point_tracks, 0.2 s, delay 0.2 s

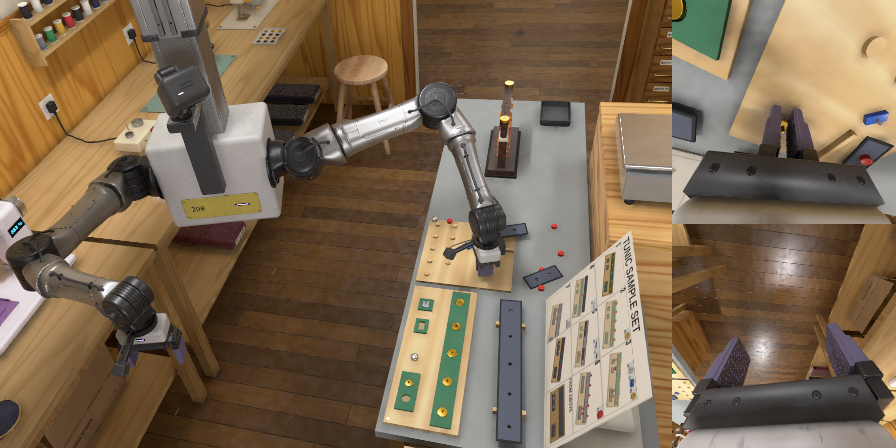R -376 275 1280, 12 74 66, -99 10 8, 94. L 396 119 1623, 12 74 66, -7 -66 75, 11. Base. Camera 1243, -12 -74 -66
0: (136.8, 317.5, 1.201)
1: (182.5, 351.5, 1.276)
2: (130.0, 355.9, 1.284)
10: (485.3, 235.1, 1.544)
11: (481.8, 263.6, 1.635)
12: (484.8, 271.9, 1.612)
base: (0.000, 0.000, 0.000)

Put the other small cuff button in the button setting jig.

0: (136.8, 317.5, 1.201)
1: (182.5, 351.5, 1.276)
2: (130.0, 355.9, 1.285)
10: (485.1, 235.7, 1.546)
11: (482.2, 265.6, 1.633)
12: (484.2, 271.0, 1.618)
